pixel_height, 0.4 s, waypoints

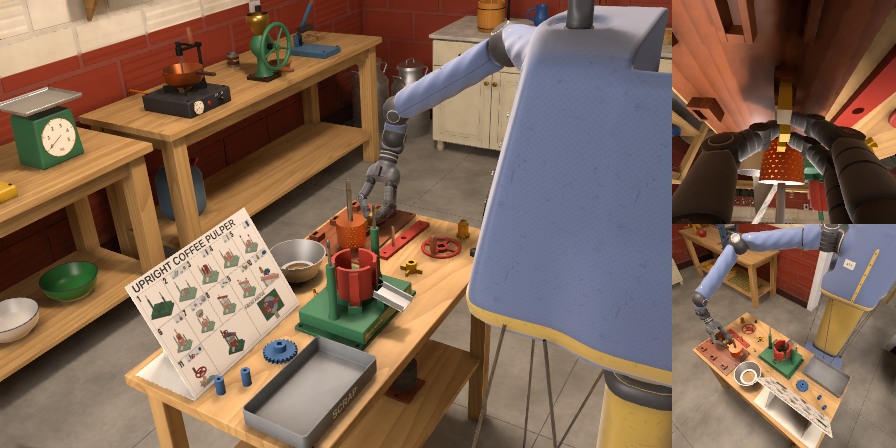R 49 1008 1933, -33 80 -50, 84 0 -55, 7, tips 0 -15 177, 15 14 178, -15 14 178. Base. Camera 1057, -3 47 88, 100 6 0

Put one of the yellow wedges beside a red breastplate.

R371204085500500500493t500513494i500493497m500490496 B500500500
